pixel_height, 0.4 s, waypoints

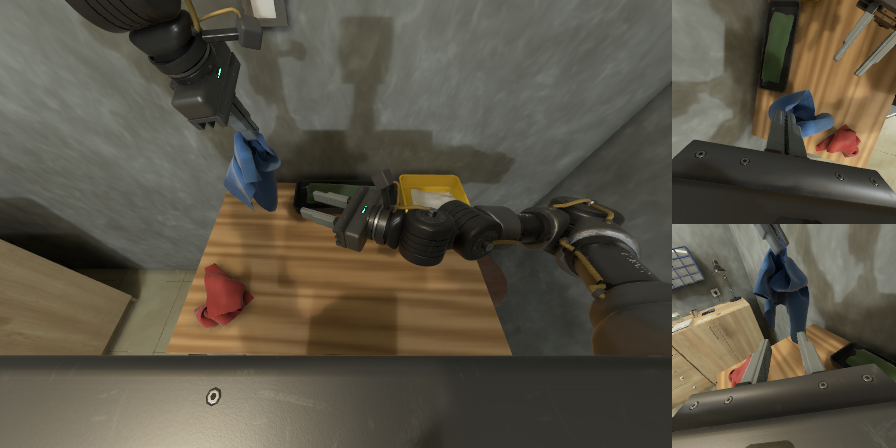R -43 342 284, -88 16 44, 45 0 89, 37. L -150 233 362, 22 93 30, -5 32 -95, 2. Base. Head 0 55. Camera 603, 0 82 57, 100 0 0

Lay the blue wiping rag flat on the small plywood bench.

R264216214508522512490 L249129370500500500499 B500500500
